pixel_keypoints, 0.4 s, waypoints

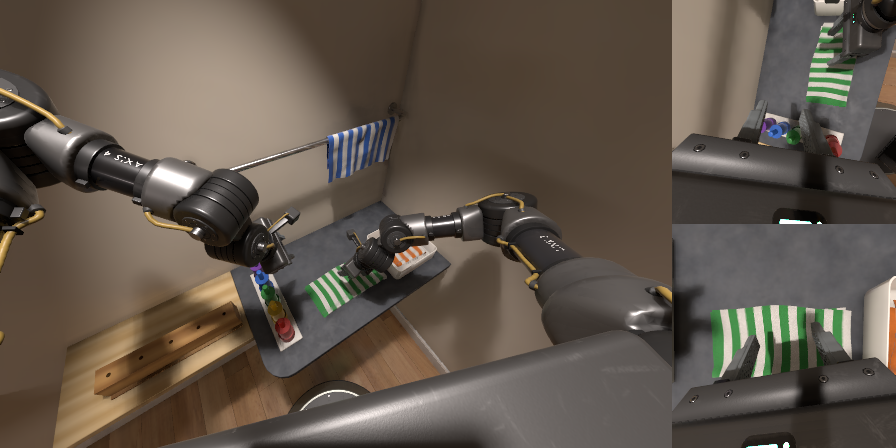R 45 145 778, -29 30 91, 72 -56 42, 70. L -130 60 566, 13 15 98, 48 85 -20, 44. Base. Head -11 49. Camera 772, 0 -66 -75

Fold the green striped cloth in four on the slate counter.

R521555503498572507519552502 L413517458446541466433503468 B500500500
